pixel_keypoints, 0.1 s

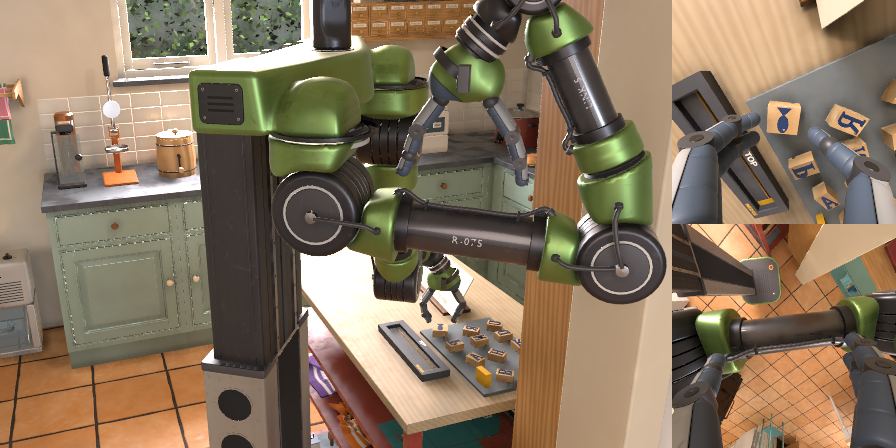R 159 -70 886, 1 94 33, 96 8 -26, 126, tips 0 -75 146, 12 74 147, -12 74 147. L 295 260 1967, -1 94 34, 99 6 -15, 52, tips 0 35 145, 12 -34 147, -12 -34 147. Base. Camera 1791, -1 -94 -33

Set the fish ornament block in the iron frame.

R629272500 L605578501617638500589634501t500500500i500500500m500500500 B500500500
